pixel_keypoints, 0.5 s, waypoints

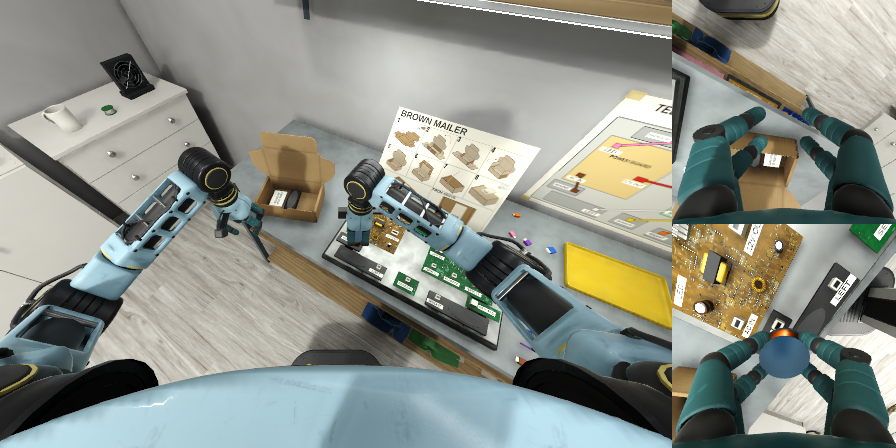R 58 32 648, 0 56 83, 0 83 -56, 28, tips 19 -21 130, 19 22 131, -19 23 131, -19 -22 130. L -246 5 615, 0 48 88, -100 0 0, 37, tips 18 27 131, 19 -27 131, -19 -27 131, -19 27 131. Base. Head 0 56. Camera 668, 0 -56 -83

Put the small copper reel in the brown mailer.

R523477499519508493519522506t499521492i502466483m502466482r502532484 L392464500t500501499i500499500m500500500r500500500 B588621452 E499500
